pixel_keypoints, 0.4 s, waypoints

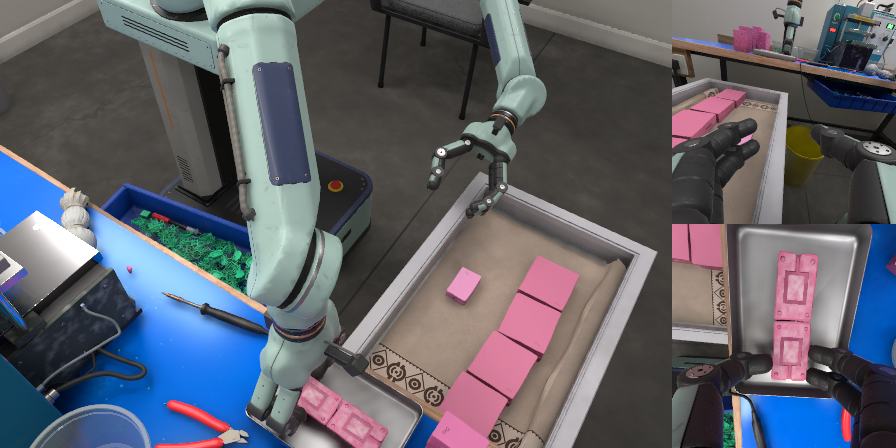R -40 221 746, 0 64 77, -56 64 -53, 40, tips 0 -24 164, 15 38 166, -15 38 166. L 236 -59 1080, -56 77 -31, -82 -54 15, 68, tips 0 46 177, 15 -44 178, -15 -44 178. Camera 1495, 0 -64 -77

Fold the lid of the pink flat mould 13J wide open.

R465678500479721495460760505t500506498i500494502m500494502 L647388500t500500500i500499501m500500500
